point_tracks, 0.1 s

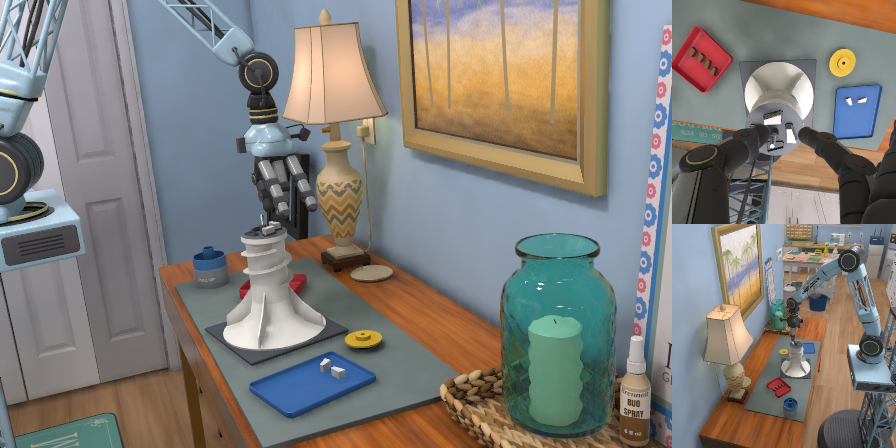R -133 -42 1508, 9 96 26, 48 19 -86, 35, tips 0 -30 176, 30 125 157, 0 28 178, -30 125 157. Camera 1414, -8 -96 -26
0: (266.5, 147.6, 1.476)
1: (267.7, 201.1, 1.531)
2: (278.0, 205.4, 1.485)
3: (0.000, -0.030, 0.176)
4: (0.030, 0.125, 0.157)
5: (0.000, 0.028, 0.178)
6: (-0.030, 0.125, 0.157)

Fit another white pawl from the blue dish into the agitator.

0: (273.9, 148.8, 1.434)
1: (277.2, 203.3, 1.492)
2: (283.2, 208.8, 1.441)
